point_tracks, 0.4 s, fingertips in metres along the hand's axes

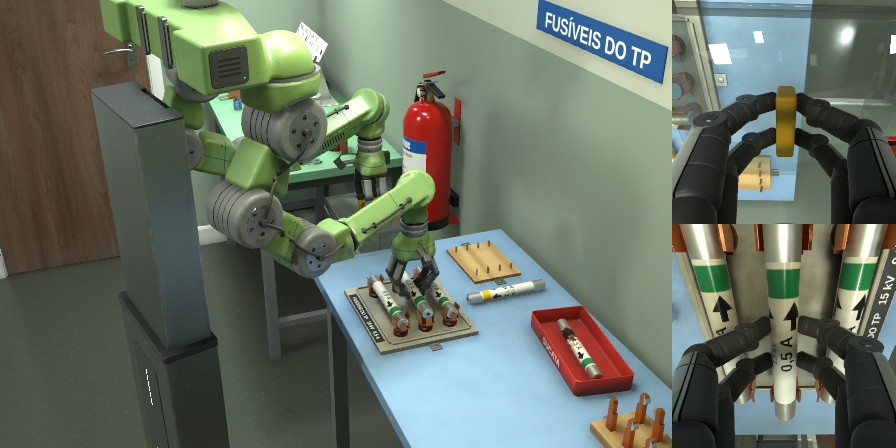R 171 144 1798, 2 86 50, -95 17 -25, 17, tips 19 -16 145, 18 17 146, -18 17 145, -18 -17 145. L 86 -49 1973, 3 89 46, -29 -43 85, 8, tips 18 13 145, 18 -11 145, -18 -11 145, -18 14 145. Base. Camera 1029, -3 -89 -46
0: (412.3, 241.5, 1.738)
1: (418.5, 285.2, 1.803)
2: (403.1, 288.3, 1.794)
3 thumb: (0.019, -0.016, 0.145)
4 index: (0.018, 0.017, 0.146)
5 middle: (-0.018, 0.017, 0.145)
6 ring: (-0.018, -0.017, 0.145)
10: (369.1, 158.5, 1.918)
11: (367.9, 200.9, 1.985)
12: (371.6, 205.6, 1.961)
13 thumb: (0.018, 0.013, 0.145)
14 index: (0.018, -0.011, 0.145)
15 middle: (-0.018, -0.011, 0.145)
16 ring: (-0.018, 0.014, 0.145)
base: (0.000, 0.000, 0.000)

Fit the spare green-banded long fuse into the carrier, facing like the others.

0: (412.2, 246.5, 1.741)
1: (415.9, 291.1, 1.803)
2: (406.5, 293.0, 1.797)
3 thumb: (0.019, 0.023, 0.119)
4 index: (0.018, -0.035, 0.101)
5 middle: (-0.018, -0.034, 0.103)
6 ring: (-0.018, 0.034, 0.104)
10: (369.2, 158.2, 1.917)
11: (368.4, 201.2, 1.981)
12: (371.0, 204.6, 1.964)
13 thumb: (0.018, -0.027, 0.116)
14 index: (0.018, 0.040, 0.097)
15 middle: (-0.018, 0.040, 0.097)
16 ring: (-0.018, -0.038, 0.099)
